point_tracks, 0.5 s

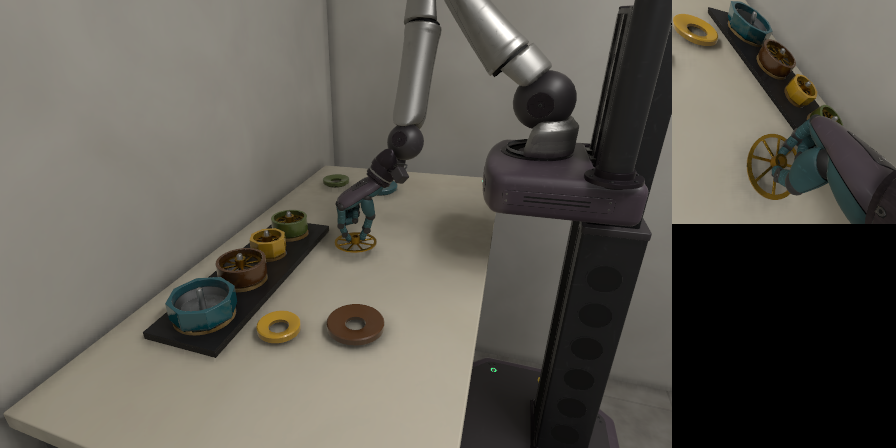R 44 26 990, 5 90 43, -100 6 -2, 7, tips 15 31 124, 16 62 125, 7 44 66, -10 40 58, -21 40 53. Base. Camera 490, -5 -90 -42
0: (352.6, 185.0, 0.939)
1: (360.0, 234.2, 0.990)
2: (348.3, 234.9, 0.990)
3: (0.015, 0.031, 0.124)
4: (0.016, 0.062, 0.125)
5: (0.007, 0.044, 0.066)
6: (-0.010, 0.040, 0.058)
7: (-0.021, 0.040, 0.053)
base: (0.000, 0.000, 0.000)

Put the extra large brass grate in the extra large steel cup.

0: (345.4, 176.5, 0.918)
1: (352.0, 227.3, 0.969)
2: (343.0, 227.8, 0.969)
3: (0.017, 0.045, 0.120)
4: (0.017, 0.049, 0.120)
5: (0.007, 0.045, 0.063)
6: (-0.010, 0.042, 0.056)
7: (-0.021, 0.041, 0.051)
